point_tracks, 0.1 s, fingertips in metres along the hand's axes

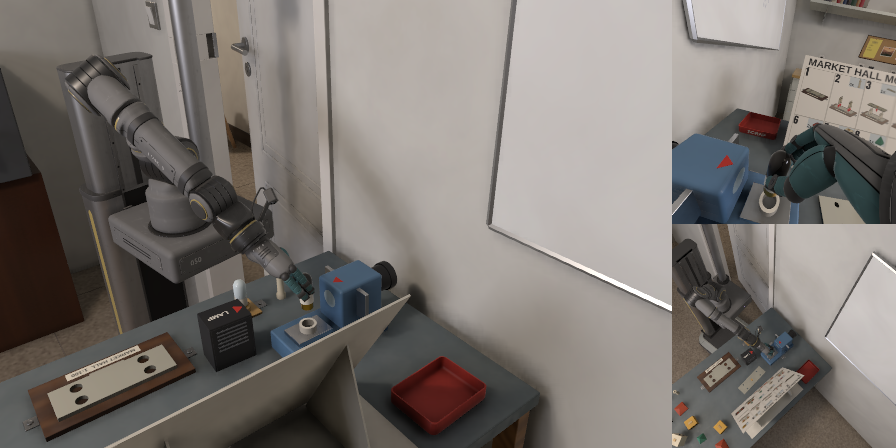R -56 109 988, 51 62 60, 44 42 -80, 17, tips 13 25 104, 17 55 105, 3 54 105. Base. Camera 700, -3 -88 -47
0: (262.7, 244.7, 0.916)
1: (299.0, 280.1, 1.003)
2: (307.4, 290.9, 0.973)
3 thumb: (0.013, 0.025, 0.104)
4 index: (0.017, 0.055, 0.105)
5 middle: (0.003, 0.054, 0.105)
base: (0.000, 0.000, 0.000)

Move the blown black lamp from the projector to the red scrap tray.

0: (272.4, 215.6, 0.888)
1: (311.1, 257.3, 0.968)
2: (316.0, 263.6, 0.950)
3 thumb: (0.015, 0.041, 0.099)
4 index: (0.017, 0.043, 0.101)
5 middle: (0.004, 0.048, 0.103)
